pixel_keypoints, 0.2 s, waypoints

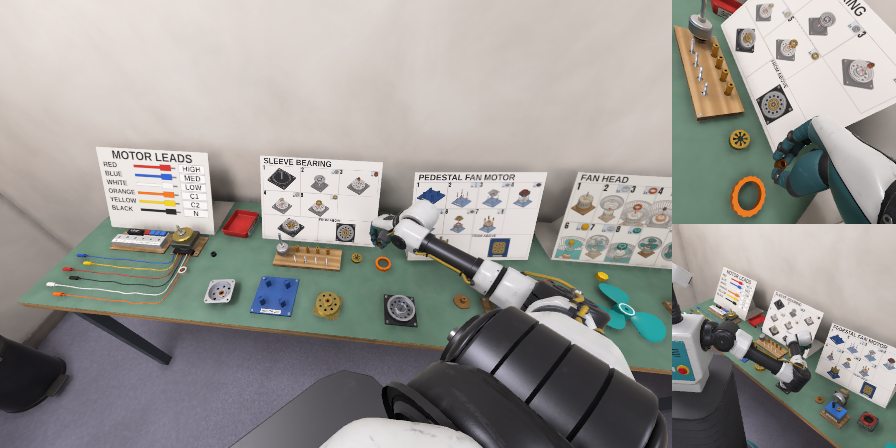R 143 63 818, 0 70 71, -55 -60 58, 9, tips 15 35 124, 24 57 126, 6 59 125, -10 41 61, -21 40 55. Base. Head -34 45. Camera 708, 0 -70 -72

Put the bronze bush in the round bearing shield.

R547488503544529506540524499t501506498i500497499m500497499r500499501l500500500 B498504492
